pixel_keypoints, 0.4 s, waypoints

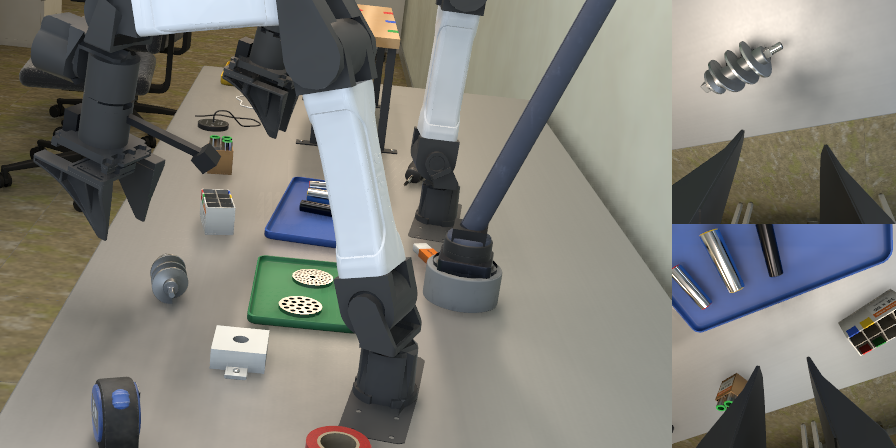R -87 -148 1673, -27 87 40, -30 32 -90, 40. L -251 -4 1288, -22 86 46, -47 31 -82, 68. Camera 565, 11 -94 -34

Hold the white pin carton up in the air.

R533333497505427497493441497 L356340577304457599367438581
